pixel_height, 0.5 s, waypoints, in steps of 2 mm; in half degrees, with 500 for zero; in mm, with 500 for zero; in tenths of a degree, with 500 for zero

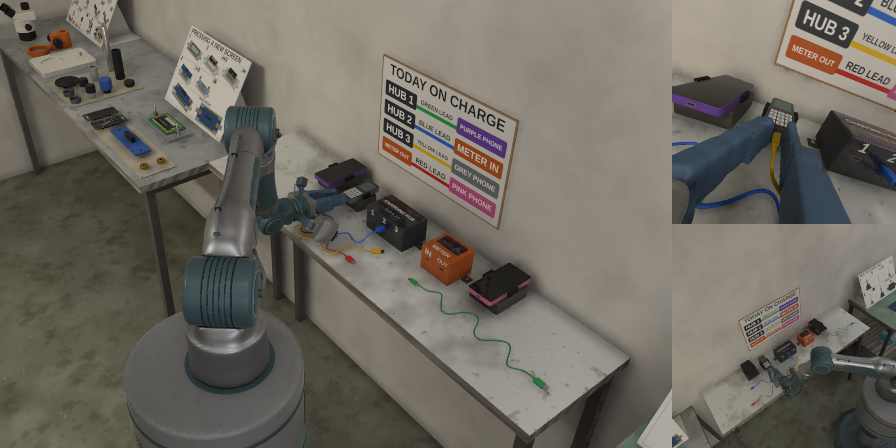R 28 1121 1635, 78 17 60, 61 -6 -79, 15. Base. Camera 2024, 1 59 80, 100 -1 0

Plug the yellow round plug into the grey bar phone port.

R333200452501500498500 B500500500
